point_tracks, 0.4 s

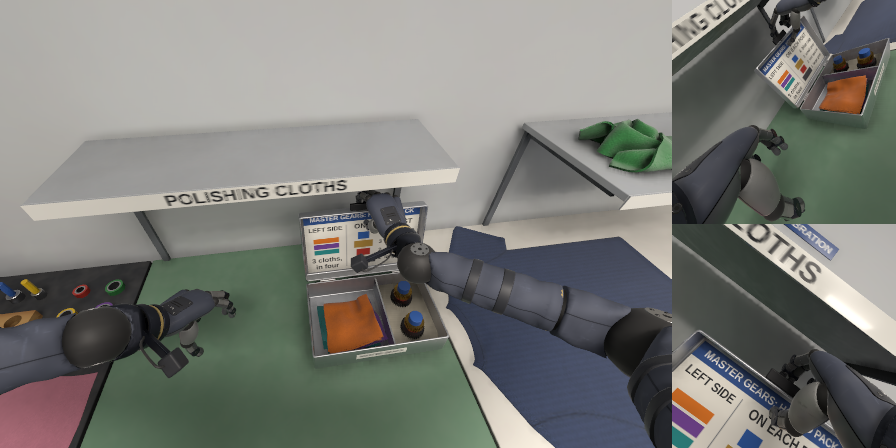R 71 -27 712, -21 1 98, -19 -98 -3, 37, tips 15 23 124, 24 78 125, 6 72 125, -10 40 66, -22 39 60. L -242 210 580, 4 68 74, -43 68 -60, 70, tips 15 -4 124, 24 -90 125, 6 -89 125, -10 -41 66, -21 -39 60. Head 0 43. Camera 722, 0 -73 -68
0: (382.7, 208.8, 0.595)
1: (366.5, 223.3, 0.713)
2: (362.0, 200.1, 0.711)
3: (0.015, 0.023, 0.124)
4: (0.024, 0.078, 0.125)
5: (0.006, 0.072, 0.125)
6: (-0.010, 0.040, 0.066)
7: (-0.022, 0.039, 0.060)
10: (187.4, 299.8, 0.492)
11: (196.4, 350.6, 0.553)
12: (227.3, 309.6, 0.607)
13: (0.015, -0.004, 0.124)
14: (0.024, -0.090, 0.125)
15: (0.006, -0.089, 0.125)
16: (-0.010, -0.041, 0.066)
17: (-0.021, -0.039, 0.060)
head: (0.000, 0.750)

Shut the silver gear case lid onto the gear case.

0: (385.0, 210.6, 0.578)
1: (367.6, 222.8, 0.696)
2: (364.4, 206.8, 0.696)
4: (0.023, 0.071, 0.125)
5: (0.006, 0.071, 0.125)
6: (-0.010, 0.040, 0.067)
7: (-0.021, 0.039, 0.060)
10: (187.4, 299.8, 0.492)
11: (196.4, 350.6, 0.553)
12: (227.4, 309.6, 0.607)
15: (0.006, -0.090, 0.125)
17: (-0.021, -0.039, 0.059)
